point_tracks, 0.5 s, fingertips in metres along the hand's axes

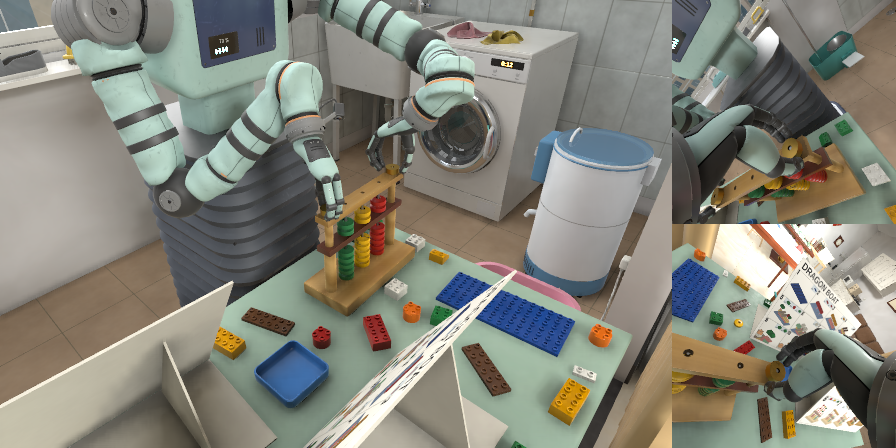R -15 -28 750, 2 83 55, 36 50 -78, 33, tips 13 18 104, 20 63 105, 5 63 105. L 108 -111 870, 3 83 55, 88 24 -41, 33, tips 13 -18 104, 20 -63 105, 5 -63 105. Base. Camera 1320, -3 -83 -55
0: (322.9, 138.4, 0.684)
1: (320.3, 198.6, 0.771)
2: (331.4, 213.8, 0.730)
3 thumb: (0.013, 0.018, 0.104)
4 index: (0.020, 0.063, 0.105)
5 middle: (0.005, 0.063, 0.105)
10: (393.6, 104.6, 0.803)
11: (403.8, 168.0, 0.859)
12: (378.4, 162.8, 0.880)
13 thumb: (0.013, -0.018, 0.104)
14 index: (0.020, -0.063, 0.105)
15 middle: (0.005, -0.063, 0.105)
base: (0.000, 0.000, 0.000)

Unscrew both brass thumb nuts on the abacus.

0: (323.1, 138.7, 0.685)
1: (320.9, 199.1, 0.771)
2: (331.5, 213.5, 0.732)
3 thumb: (0.013, 0.020, 0.104)
4 index: (0.020, 0.059, 0.105)
5 middle: (0.005, 0.058, 0.105)
10: (393.4, 105.0, 0.804)
11: (403.1, 168.2, 0.860)
12: (378.9, 163.2, 0.881)
13 thumb: (0.013, -0.020, 0.104)
14 index: (0.020, -0.060, 0.105)
15 middle: (0.005, -0.060, 0.105)
